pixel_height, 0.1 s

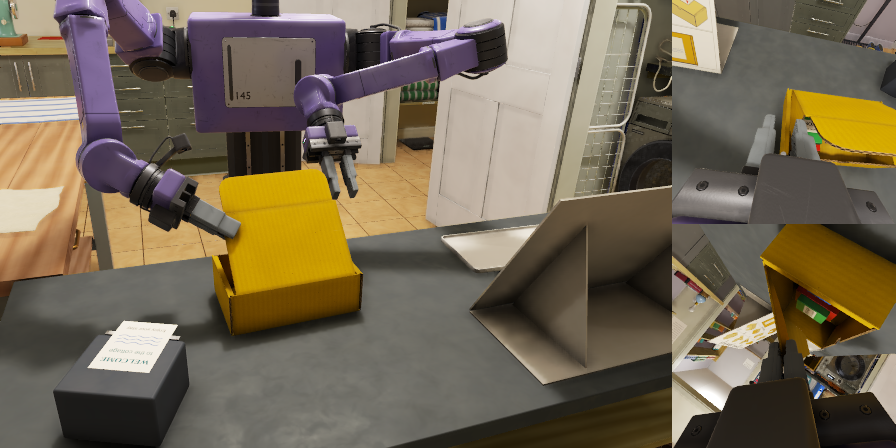R -157 377 785, 88 48 -6, -33 69 64, 7. L 24 350 905, 25 62 -74, -95 0 -32, 22. Base. Camera 521, 1 42 91, 100 -3 0

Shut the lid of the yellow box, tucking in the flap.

R229231140500500502493 L345168218521501507500 B500500500
